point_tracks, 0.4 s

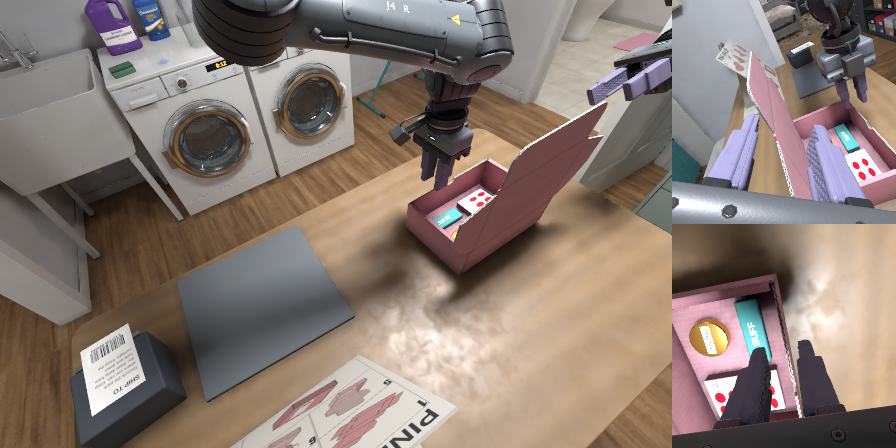R 199 -92 642, 10 64 76, -53 -61 59, 26. L 443 -211 508, -84 54 -10, -26 -22 94, 44. Base. Camera 1418, -9 -64 -76
0: (442.8, 124.9, 0.551)
1: (441.8, 183.4, 0.628)
2: (425.4, 171.3, 0.656)
10: (667.8, 54.3, 0.520)
11: (592.2, 93.9, 0.538)
12: (635.6, 87.1, 0.478)
base: (0.000, 0.000, 0.000)

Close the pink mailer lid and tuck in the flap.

0: (442.7, 125.0, 0.551)
1: (441.6, 183.3, 0.629)
2: (425.2, 171.3, 0.656)
10: (655.9, 76.8, 0.525)
11: (589.4, 102.9, 0.518)
12: (638.7, 102.2, 0.464)
